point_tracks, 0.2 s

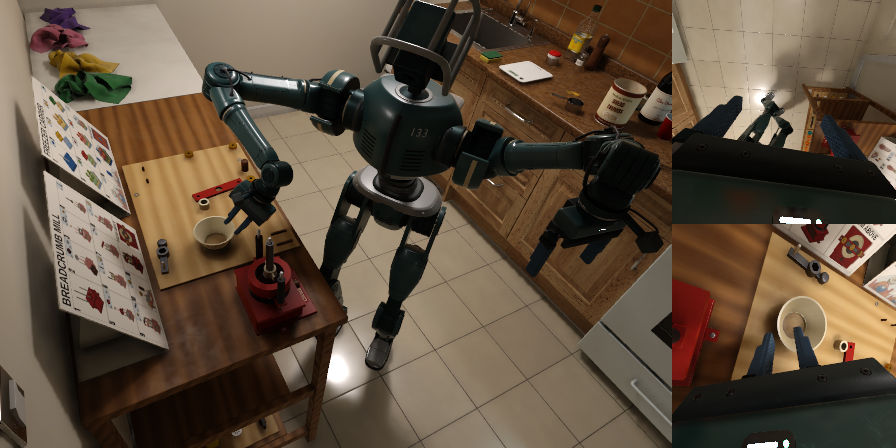R -272 3 1185, -62 59 51, -70 -71 -3, 28. L 395 66 780, -10 70 70, -94 16 -29, 110. Base. Camera 989, 10 -70 -71
0: (256.9, 196.0, 1.123)
1: (239.2, 230.4, 1.186)
2: (226.5, 217.6, 1.184)
10: (595.1, 211.5, 0.696)
11: (529.9, 267.9, 0.761)
12: (589.1, 254.4, 0.799)
base: (0.000, 0.000, 0.000)

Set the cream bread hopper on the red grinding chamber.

0: (256.5, 203.7, 1.145)
1: (238.8, 236.9, 1.207)
2: (226.3, 224.4, 1.205)
10: (595.2, 211.5, 0.696)
11: (530.1, 267.9, 0.761)
12: (589.3, 254.4, 0.799)
